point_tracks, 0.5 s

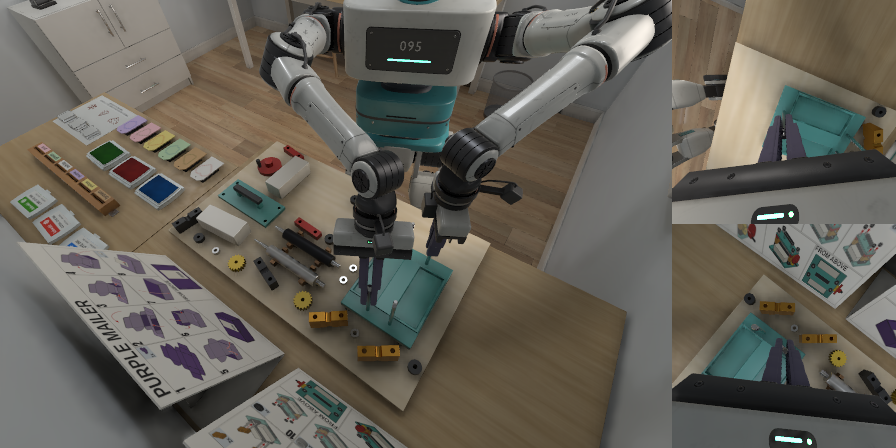R 64 141 598, 1 83 56, -99 -6 10, 8. L 208 51 660, 5 59 81, -11 81 -58, 8. Base. Camera 681, -5 -59 -81
0: (371.2, 247.2, 0.531)
1: (374.9, 296.1, 0.597)
2: (360.7, 294.9, 0.600)
10: (445.2, 212.3, 0.562)
11: (432.4, 252.2, 0.652)
12: (431.4, 241.3, 0.667)
base: (0.000, 0.000, 0.000)

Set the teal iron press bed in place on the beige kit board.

0: (372.1, 241.0, 0.516)
1: (373.9, 291.7, 0.582)
2: (363.3, 290.9, 0.584)
10: (447.8, 205.7, 0.547)
11: (434.1, 246.0, 0.638)
12: (433.4, 237.9, 0.650)
